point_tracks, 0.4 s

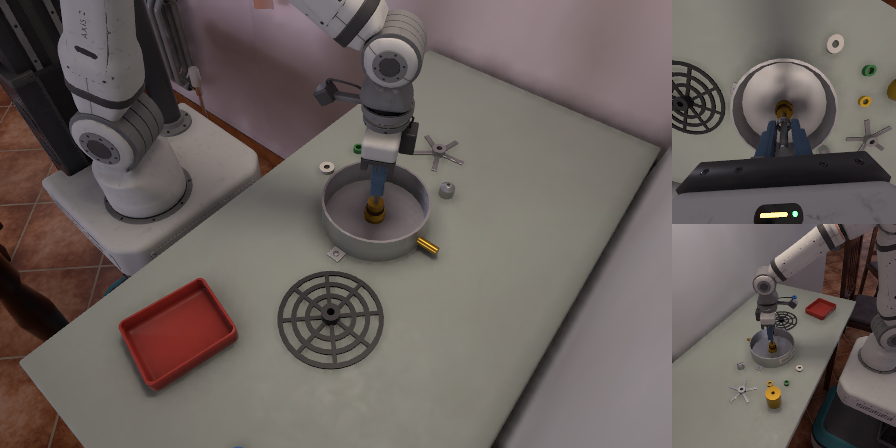R 67 -67 705, -1 62 78, 22 -76 61, 20. Camera 604, 1 -62 -79
0: (385.1, 119.0, 0.611)
1: (375.7, 189.6, 0.693)
2: (379.9, 171.7, 0.717)

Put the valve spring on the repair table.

0: (389.7, 78.9, 0.562)
1: (379.2, 158.5, 0.645)
2: (383.0, 143.0, 0.666)
